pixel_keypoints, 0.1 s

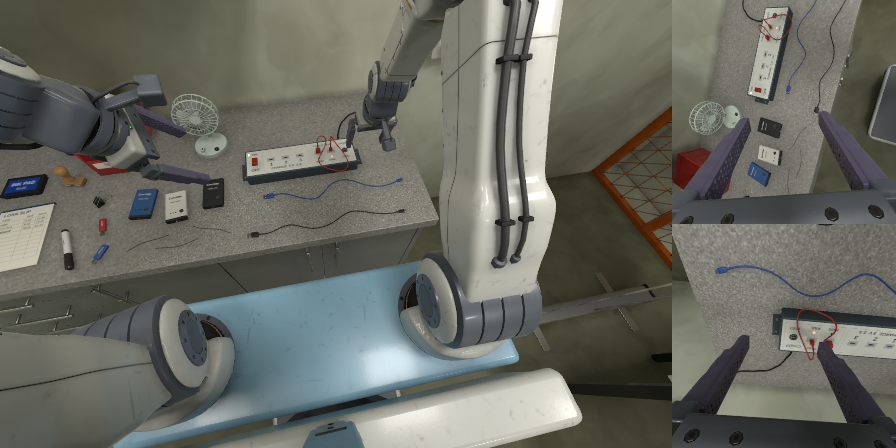R 79 -222 742, -7 14 99, -98 16 -10, 80. L -241 -114 457, 18 -3 98, 48 88 -6, 80. Camera 726, 0 -49 -87

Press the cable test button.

done
